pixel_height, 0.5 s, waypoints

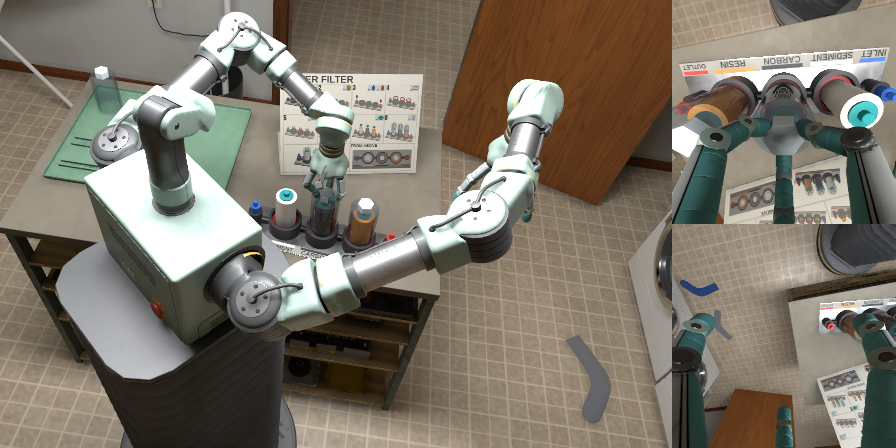R 416 886 826, 0 100 0, -68 0 74, 142, tips 0 -82 147, 71 41 147, -71 41 147. L 82 1132 1015, 0 100 -1, -97 0 -23, 29, tips 0 22 146, 19 -12 146, -20 -11 146. Base. Camera 1321, 7 78 63, 100 -9 0

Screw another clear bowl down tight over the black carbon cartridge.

R494191435500500500500 L326192189500502500507t500504500i503498500m497498500 B500500500
